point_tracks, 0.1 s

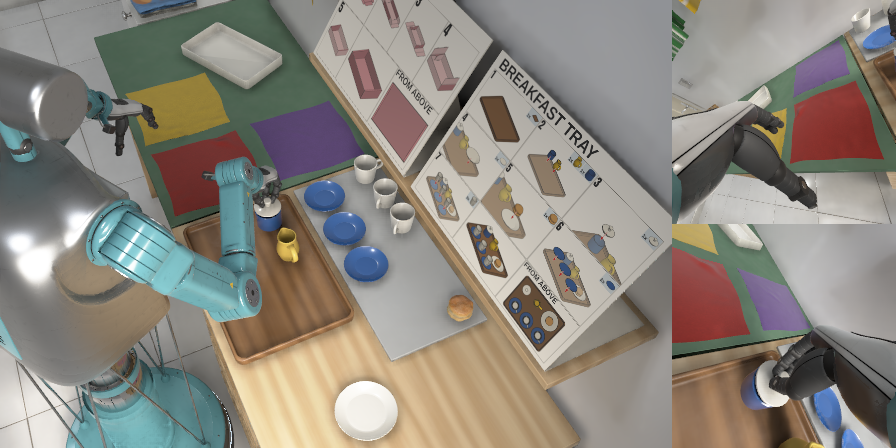R -176 -59 1739, 1 64 77, 53 -66 54, 6, tips 16 35 124, 21 53 125, 3 59 126. L -491 -213 1726, 1 64 77, -57 64 -52, 96, tips 15 12 123, 21 -106 124, 4 -106 125. Base. Camera 1392, -1 -64 -77
0: (259.7, 165.3, 1.647)
1: (260.9, 202.5, 1.732)
2: (267.0, 195.9, 1.746)
3: (0.016, 0.035, 0.124)
4: (0.021, 0.053, 0.125)
5: (0.003, 0.059, 0.126)
10: (123.5, 98.7, 1.633)
11: (118.2, 150.2, 1.696)
12: (152.0, 123.1, 1.756)
13: (0.015, 0.012, 0.123)
14: (0.021, -0.106, 0.124)
15: (0.004, -0.106, 0.125)
base: (0.000, 0.000, 0.000)

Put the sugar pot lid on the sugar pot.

0: (259.7, 165.9, 1.648)
1: (261.7, 202.3, 1.735)
2: (266.4, 197.1, 1.746)
3: (0.016, 0.047, 0.121)
4: (0.020, 0.048, 0.123)
5: (0.004, 0.053, 0.123)
